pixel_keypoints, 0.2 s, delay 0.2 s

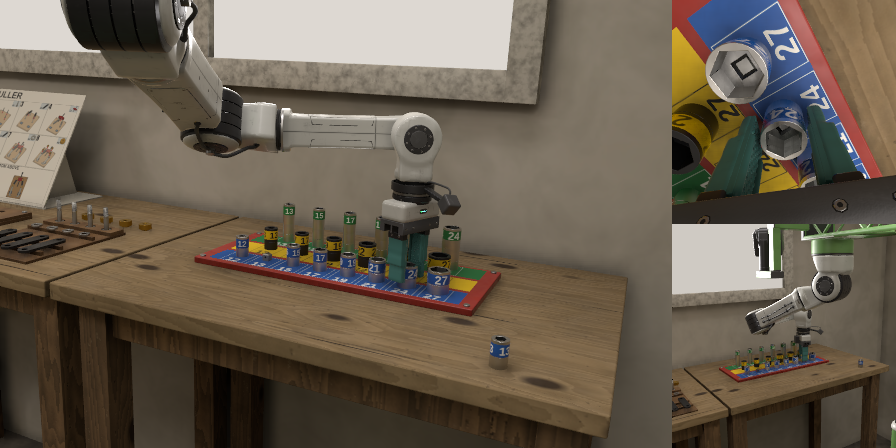R 118 79 1098, -4 97 23, -71 13 -69, 39. Base. Camera 356, 4 -97 -24

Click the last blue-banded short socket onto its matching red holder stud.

R581420479590526473565533475 B500500500
